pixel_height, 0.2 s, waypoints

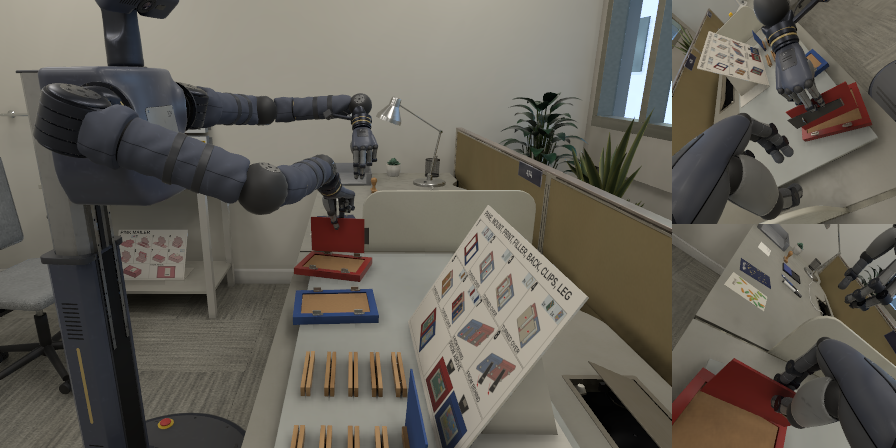R -1 387 1278, 11 99 13, 29 -16 94, 0, tips 15 39 124, 25 51 126, 6 53 125, -10 43 56, -22 42 51. L 65 275 1437, 0 100 0, -5 0 100, 32, tips 15 -23 124, 24 -70 125, 7 -71 126, -10 -40 66, -21 -39 59. Base. Camera 541, 0 29 96, 100 1 0

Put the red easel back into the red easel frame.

R335228138506513494500t503519492i497491495m499491496r500499500l500500500 L357172266500501500499t500500500i500501500m500500500r500500500l500500500 B500500500
